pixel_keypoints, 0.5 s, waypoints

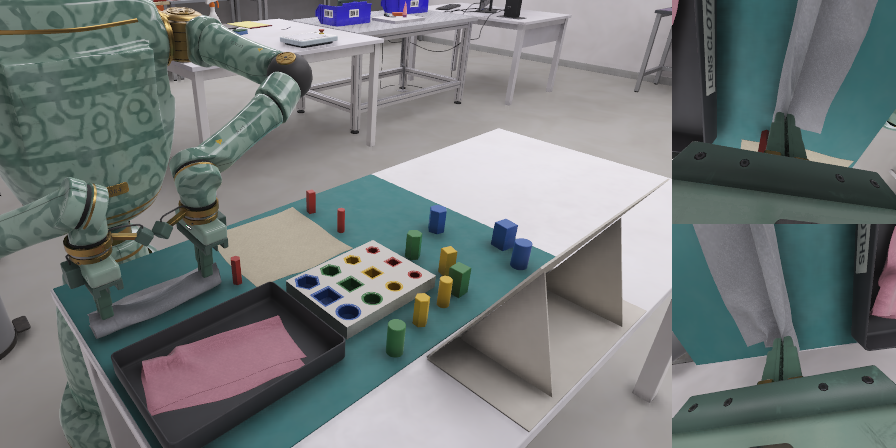R -400 149 875, -6 84 54, 66 44 -61, 2. L -255 88 985, -6 84 53, -67 -43 61, 2. Base. Camera 1367, 1 -87 -49

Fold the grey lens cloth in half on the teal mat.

R266573487275647490280656495 L375513488374584492379591496 B500500500
